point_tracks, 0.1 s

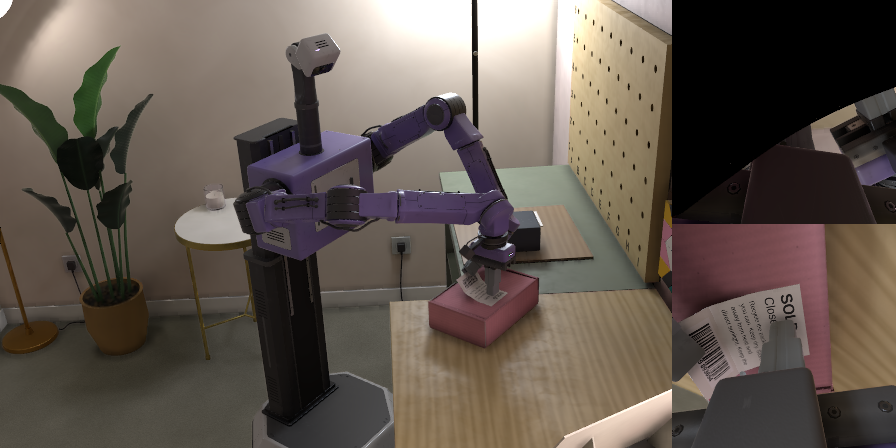R 379 156 1882, 8 90 42, 74 23 -64, 0. L 332 114 1936, -52 55 -65, 51 -40 -76, 4. Base. Camera 1063, -8 -90 -42
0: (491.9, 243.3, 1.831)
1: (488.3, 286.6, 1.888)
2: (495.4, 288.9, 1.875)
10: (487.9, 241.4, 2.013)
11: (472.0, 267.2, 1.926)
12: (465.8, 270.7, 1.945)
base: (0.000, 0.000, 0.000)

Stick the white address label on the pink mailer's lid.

0: (491.9, 243.8, 1.832)
1: (488.3, 287.1, 1.888)
2: (495.5, 289.4, 1.876)
10: (488.0, 241.5, 2.013)
11: (471.6, 267.6, 1.928)
12: (466.4, 270.5, 1.943)
